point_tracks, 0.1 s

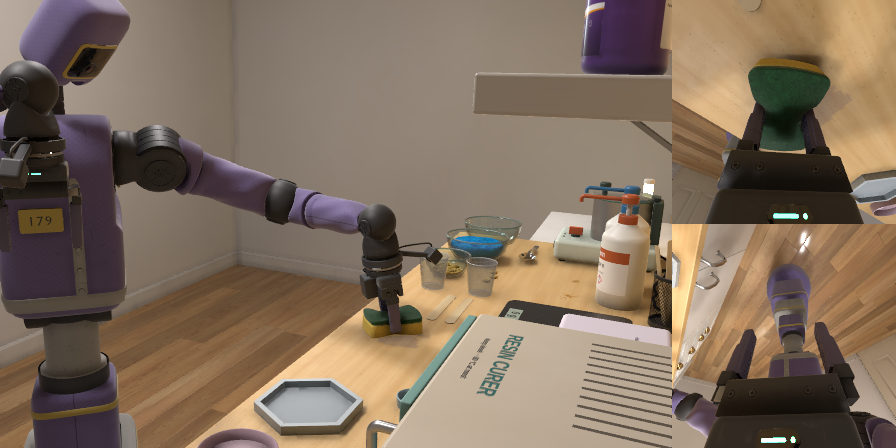R -356 18 778, -2 97 23, -94 6 -32, 68. L 96 168 1125, 15 95 26, 23 22 -95, 40. Camera 438, 2 -97 -23
0: (32.2, 138.7, 0.751)
1: (79.9, 235.7, 0.793)
2: (0.5, 240.4, 0.764)
10: (380.8, 254.3, 1.094)
11: (395.3, 325.2, 1.097)
12: (384.6, 312.7, 1.154)

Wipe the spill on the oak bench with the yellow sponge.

0: (32.1, 139.6, 0.750)
1: (79.9, 236.7, 0.792)
2: (0.4, 241.5, 0.763)
10: (389.0, 262.3, 1.055)
11: (403.2, 335.4, 1.060)
12: (392.2, 322.4, 1.114)
